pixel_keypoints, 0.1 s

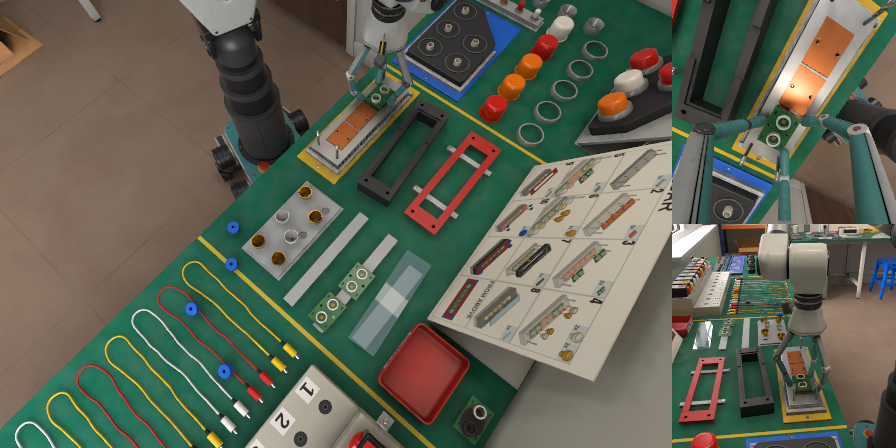R 93 -299 820, 1 36 93, -76 -60 24, 58, tips 0 -37 199, 30 18 199, -30 18 200. Base. Camera 1483, -1 -36 -93

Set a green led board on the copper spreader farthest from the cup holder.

R546240504552316505527292503t500502499i499499500m501498499 B500500500
